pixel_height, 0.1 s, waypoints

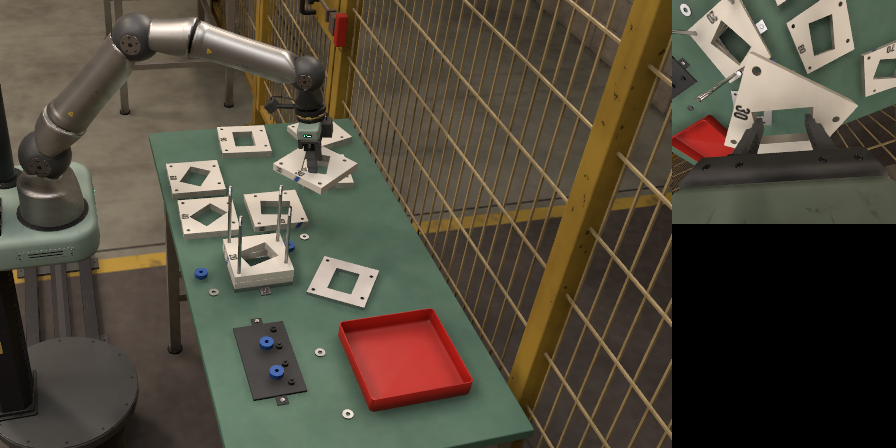R 53 1039 1563, 16 99 -1, 12 -1 99, 59. Base. Camera 1281, 6 61 79, 100 -10 0

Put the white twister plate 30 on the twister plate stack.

R297167248499522500511 B500500500
